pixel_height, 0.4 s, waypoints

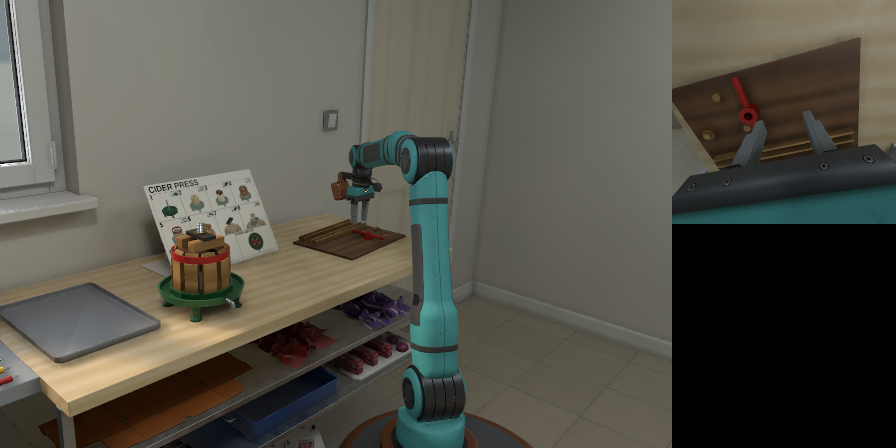R 105 570 2025, -1 100 -1, -60 -1 -80, 52. Base. Camera 671, 1 28 96, 100 -4 0

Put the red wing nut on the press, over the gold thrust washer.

R368223069501499499500 B500500500
